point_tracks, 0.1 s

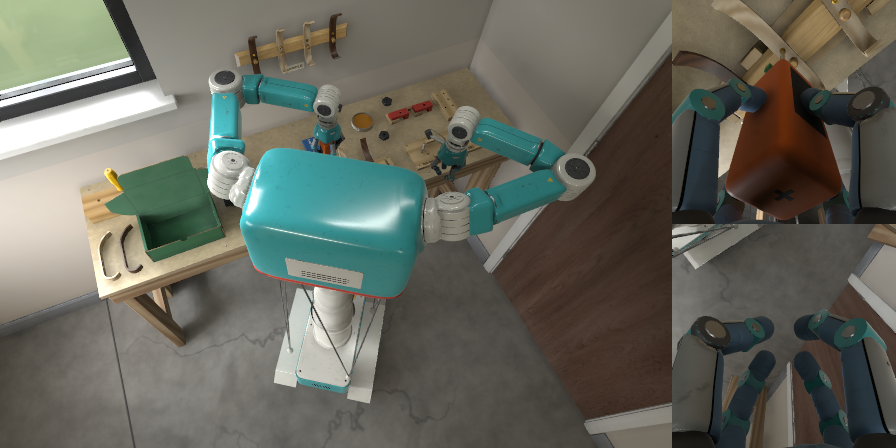R 333 -160 1368, -1 48 88, 100 -8 5, 24, tips 0 -18 123, 19 0 123, 0 19 123, -18 0 124. L -26 -241 1457, -1 49 87, 92 -34 20, 34, tips 0 23 122, 24 0 122, 0 -25 122, -24 0 122. Base. Camera 1363, 1 -48 -88
0: (454.5, 145.2, 1.262)
1: (437.7, 170.9, 1.366)
2: (452.1, 169.8, 1.369)
3: (0.000, -0.018, 0.123)
4: (0.019, 0.000, 0.123)
5: (0.000, 0.019, 0.123)
6: (-0.018, 0.000, 0.124)
10: (326.6, 123.0, 1.352)
11: (334.6, 145.8, 1.462)
12: (319.0, 151.0, 1.451)
13: (0.000, 0.023, 0.122)
14: (0.024, 0.000, 0.122)
15: (0.000, -0.025, 0.122)
16: (-0.024, 0.000, 0.122)
base: (0.000, 0.000, 0.000)

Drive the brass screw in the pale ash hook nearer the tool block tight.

0: (454.4, 145.1, 1.263)
1: (437.7, 170.7, 1.367)
2: (452.0, 169.6, 1.369)
5: (0.000, 0.019, 0.124)
10: (326.3, 124.8, 1.358)
11: (332.1, 148.2, 1.466)
12: (320.7, 151.9, 1.458)
13: (0.000, -0.012, 0.097)
14: (-0.021, 0.000, 0.082)
15: (0.000, 0.022, 0.081)
16: (0.022, 0.000, 0.081)
